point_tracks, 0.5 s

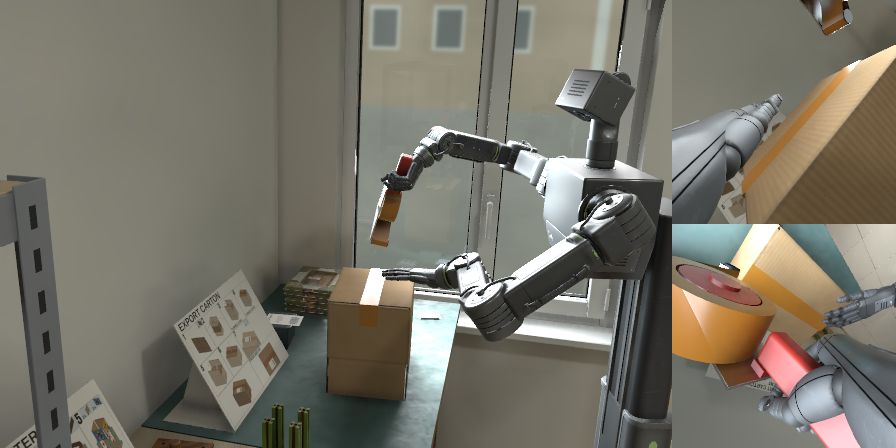R 140 -119 1866, -98 14 10, 11 96 -28, 0, tips 20 29 105, 17 40 99, 8 23 83, 0 17 72, -11 20 69. L 193 191 1729, -42 78 47, 74 59 -32, 24, tips 47 -87 62, 22 -120 81, 4 -128 86, -15 -122 82, -34 -103 72. Base. Camera 1714, 2 -96 -26
0: (426.2, 175.2, 1.853)
1: (383.7, 178.1, 1.868)
2: (384.6, 184.7, 1.863)
3: (0.020, 0.029, 0.105)
4: (0.017, 0.040, 0.099)
5: (0.008, 0.023, 0.083)
6: (0.000, 0.017, 0.072)
7: (-0.011, 0.020, 0.069)
10: (430.2, 261.1, 1.674)
11: (414.6, 300.4, 1.722)
12: (401.6, 289.9, 1.736)
13: (0.047, -0.087, 0.062)
14: (0.022, -0.120, 0.081)
15: (0.004, -0.128, 0.086)
16: (-0.015, -0.122, 0.082)
17: (-0.034, -0.103, 0.072)
base: (0.000, 0.000, 0.000)

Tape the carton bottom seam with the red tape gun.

0: (427.8, 177.6, 1.910)
1: (386.7, 181.6, 1.923)
2: (387.8, 187.7, 1.915)
3: (0.008, 0.040, 0.101)
4: (0.016, 0.028, 0.093)
5: (0.011, 0.018, 0.073)
6: (0.001, 0.016, 0.067)
7: (-0.007, 0.019, 0.064)
10: (433.4, 263.4, 1.674)
11: (417.7, 302.6, 1.723)
12: (404.8, 292.0, 1.737)
13: (0.046, -0.087, 0.062)
14: (0.022, -0.120, 0.082)
16: (-0.015, -0.121, 0.082)
17: (-0.033, -0.104, 0.071)
